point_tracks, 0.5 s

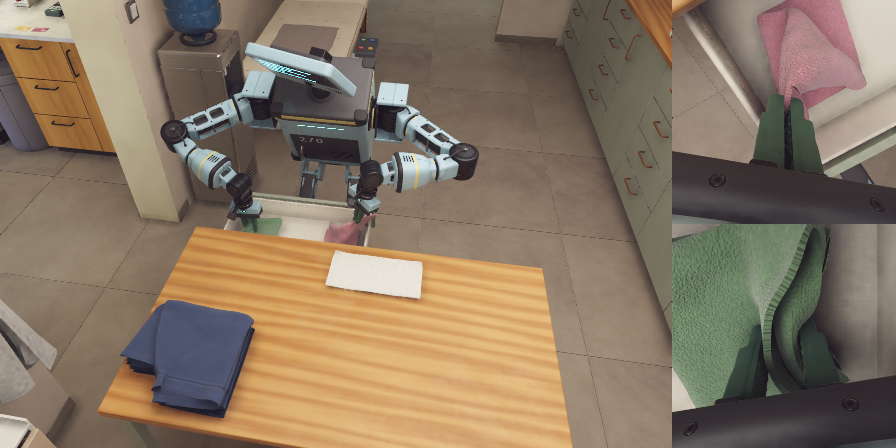R -325 15 1898, 9 73 68, -98 -5 19, 24. L 75 -18 1744, -19 69 70, -63 -63 45, 3. Base. Camera 2033, 0 -72 -69
0: (243.6, 203.2, 1.817)
1: (255.8, 227.2, 1.894)
2: (244.9, 226.5, 1.903)
10: (364.1, 193.2, 1.660)
11: (354.1, 216.0, 1.749)
12: (358.3, 220.0, 1.739)
base: (0.000, 0.000, 0.000)

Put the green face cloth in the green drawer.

0: (242.2, 203.0, 1.817)
1: (255.8, 227.2, 1.894)
2: (240.2, 225.8, 1.904)
10: (364.1, 193.2, 1.660)
11: (354.3, 216.2, 1.748)
12: (358.0, 219.8, 1.739)
